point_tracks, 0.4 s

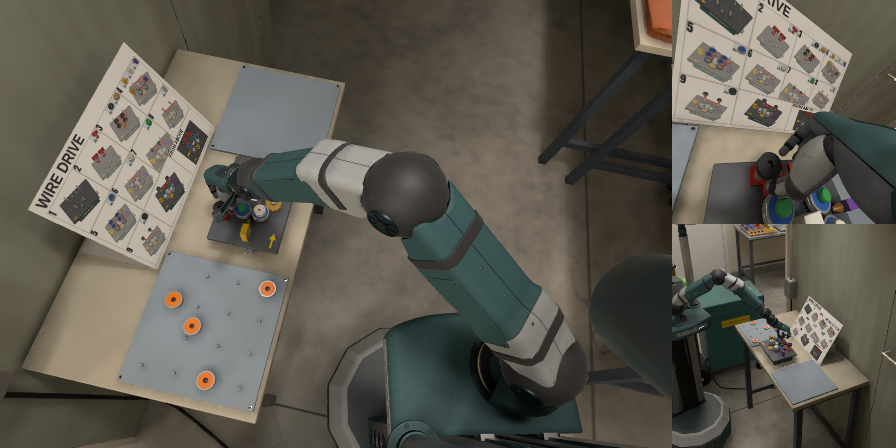R -262 -53 958, -17 49 85, -65 -71 27, 23, tips 11 18 124, 15 69 125, 6 43 74. Base. Camera 1827, 5 -39 -92
0: (217.2, 168.3, 0.856)
1: (226.0, 206.4, 0.952)
2: (215.2, 193.5, 0.964)
3: (0.011, 0.018, 0.124)
4: (0.015, 0.069, 0.125)
5: (0.006, 0.043, 0.074)
base: (0.000, 0.000, 0.000)

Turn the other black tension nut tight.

0: (210.3, 181.4, 0.843)
1: (219.9, 217.6, 0.941)
2: (209.6, 206.4, 0.950)
3: (0.018, 0.025, 0.124)
4: (0.015, 0.071, 0.125)
5: (0.006, 0.044, 0.074)
base: (0.000, 0.000, 0.001)
